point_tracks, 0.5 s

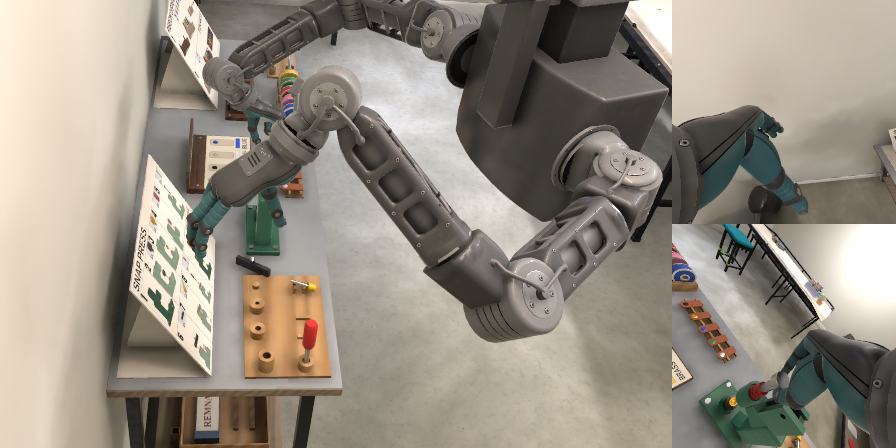R -163 -191 1819, -3 83 56, 91 -21 36, 11, tips 15 29 124, 15 65 125, 7 45 63, -10 43 56. L -129 6 1006, -12 75 65, 90 -20 39, 96, tips 15 12 123, 21 -106 124, 4 -106 125, -13 -107 122. Base. Camera 1319, 12 -75 -65
0: (265.5, 96.6, 1.752)
1: (260.5, 144.1, 1.813)
2: (272.8, 141.9, 1.824)
3: (0.015, 0.029, 0.124)
4: (0.015, 0.065, 0.125)
5: (0.007, 0.045, 0.063)
6: (-0.010, 0.043, 0.056)
10: (240.9, 154.1, 0.928)
11: (278.2, 218.7, 1.029)
12: (194.8, 236.5, 0.984)
13: (0.015, 0.012, 0.123)
14: (0.021, -0.106, 0.124)
15: (0.004, -0.106, 0.125)
16: (-0.013, -0.107, 0.122)
base: (0.000, 0.000, 0.000)

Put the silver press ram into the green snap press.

0: (264.3, 110.2, 1.777)
1: (261.5, 156.2, 1.840)
2: (269.3, 154.7, 1.847)
3: (0.017, 0.047, 0.119)
4: (0.018, 0.047, 0.119)
10: (240.9, 154.0, 0.928)
11: (278.2, 218.7, 1.029)
12: (194.8, 236.5, 0.984)
